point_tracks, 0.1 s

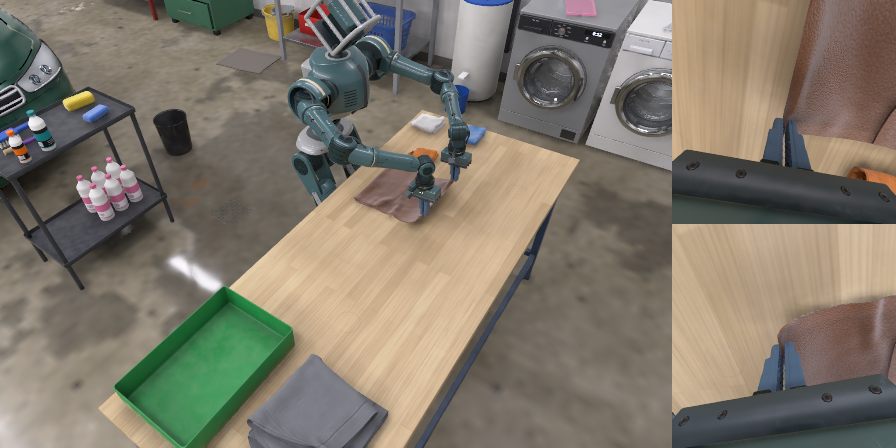R 333 -47 1865, 11 75 65, -80 -33 51, 5. L 479 -188 2002, 9 75 65, -80 -33 50, 5. Base. Camera 1350, -4 -72 -69
0: (423.7, 184.9, 1.786)
1: (426.4, 211.5, 1.858)
2: (420.5, 209.4, 1.871)
10: (455.5, 151.3, 1.924)
11: (450.7, 175.6, 2.008)
12: (456.4, 177.4, 1.996)
base: (0.000, 0.000, 0.000)

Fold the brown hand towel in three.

0: (422.7, 179.6, 1.774)
1: (427.1, 206.9, 1.842)
2: (420.7, 205.0, 1.856)
10: (454.2, 145.9, 1.912)
11: (451.0, 171.0, 1.994)
12: (457.3, 172.5, 1.979)
